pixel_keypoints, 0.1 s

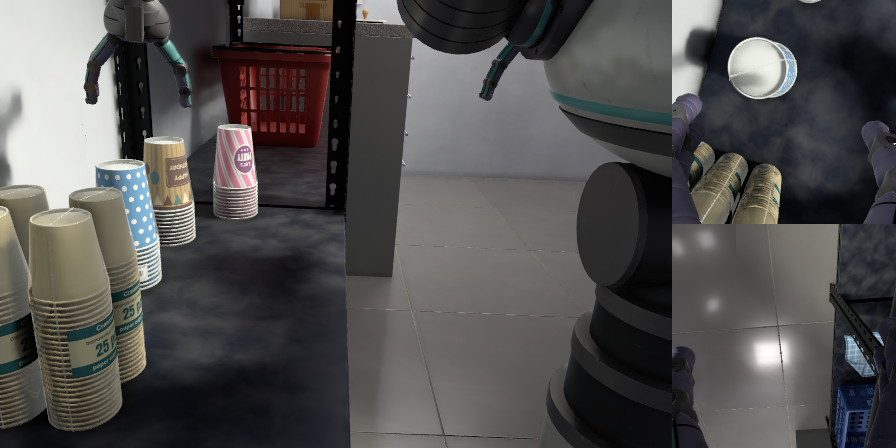R 223 -151 632, -4 94 34, -100 -4 -1, 83, tips 0 -50 96, 8 49 97, -8 49 97. L -199 -131 554, -18 79 58, 96 1 28, 77, tips 0 45 97, 8 -44 97, -8 -44 97. Camera 290, 4 -94 -34

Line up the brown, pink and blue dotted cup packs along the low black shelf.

R708140500 L311149545357318561257309546t500502499i500499499m500499499
